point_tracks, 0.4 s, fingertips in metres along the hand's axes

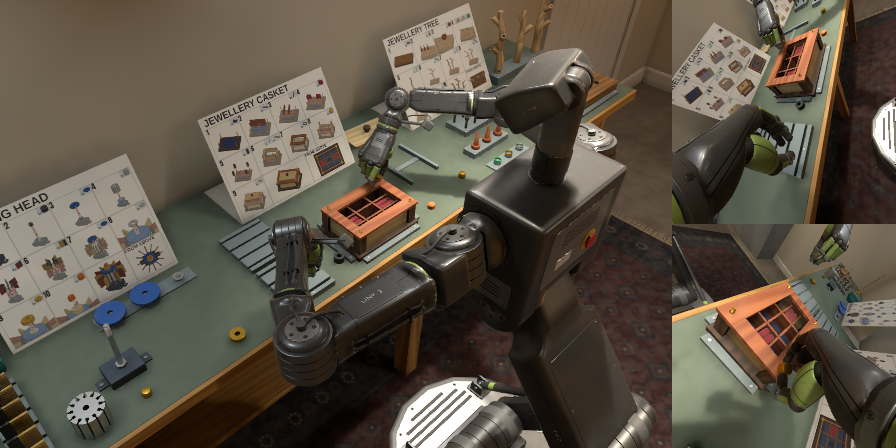R 113 -120 1697, -4 72 70, -52 58 -63, 8, tips 17 30 106, 18 63 107, 6 43 73, -10 40 65, -21 40 58. L -51 97 1391, 2 74 67, -13 66 -74, 13, tips 15 -33 124, 23 -61 125, 6 -61 126, -9 -40 66, -21 -39 59. Base. Camera 1125, -1 -75 -67
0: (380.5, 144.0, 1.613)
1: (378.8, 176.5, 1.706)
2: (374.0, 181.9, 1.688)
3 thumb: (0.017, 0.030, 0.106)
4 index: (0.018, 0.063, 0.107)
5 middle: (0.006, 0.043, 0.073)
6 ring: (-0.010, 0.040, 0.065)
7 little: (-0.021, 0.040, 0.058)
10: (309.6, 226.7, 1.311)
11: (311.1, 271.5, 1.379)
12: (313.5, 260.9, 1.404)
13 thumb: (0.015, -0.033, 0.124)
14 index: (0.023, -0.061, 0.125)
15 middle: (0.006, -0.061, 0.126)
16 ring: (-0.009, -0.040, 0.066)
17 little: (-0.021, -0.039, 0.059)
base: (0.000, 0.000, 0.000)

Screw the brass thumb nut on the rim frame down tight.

0: (380.4, 143.4, 1.614)
1: (379.7, 178.0, 1.700)
2: (372.9, 179.2, 1.695)
3 thumb: (0.018, 0.039, 0.103)
4 index: (0.019, 0.052, 0.103)
5 middle: (0.006, 0.043, 0.069)
6 ring: (-0.010, 0.040, 0.061)
7 little: (-0.020, 0.041, 0.055)
13 thumb: (0.015, -0.032, 0.124)
14 index: (0.024, -0.062, 0.126)
17 little: (-0.021, -0.040, 0.059)
